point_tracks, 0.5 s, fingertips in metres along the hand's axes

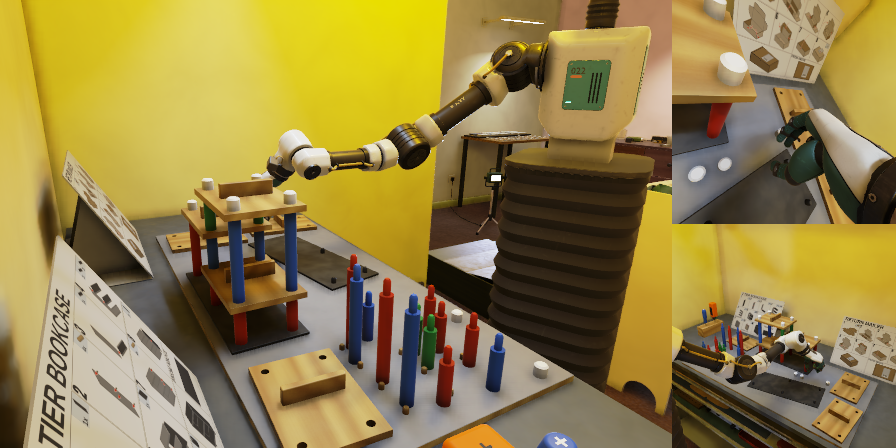R -208 -7 1184, -2 96 28, -96 -10 26, 30, tips 15 24 124, 24 69 125, 6 69 125, -10 41 66, -21 39 60. Base. Camera 450, 1 -96 -30
0: (254.4, 175.0, 1.150)
1: (264.3, 221.2, 1.177)
2: (247.0, 219.3, 1.190)
3 thumb: (0.015, 0.024, 0.124)
4 index: (0.024, 0.069, 0.125)
5 middle: (0.006, 0.069, 0.125)
6 ring: (-0.010, 0.041, 0.066)
7 little: (-0.021, 0.039, 0.060)
base: (0.000, 0.000, 0.000)

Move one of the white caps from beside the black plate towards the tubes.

0: (259.8, 197.9, 1.105)
1: (268.8, 245.7, 1.131)
2: (250.6, 243.2, 1.143)
3 thumb: (0.015, 0.024, 0.125)
7 little: (-0.020, 0.039, 0.060)
